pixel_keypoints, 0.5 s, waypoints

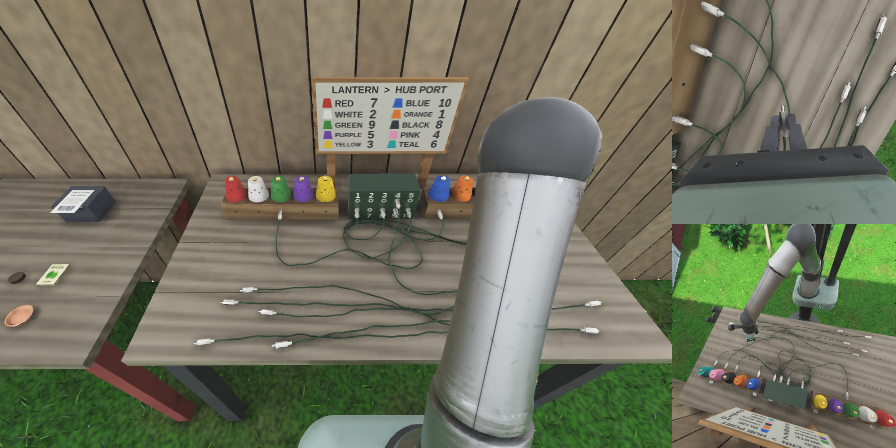R 436 53 770, 23 59 77, 46 63 -62, 11. Base. Head 0 46. Camera 704, 0 -70 -72

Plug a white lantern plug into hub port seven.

R594448561585486556592490573 B500500500
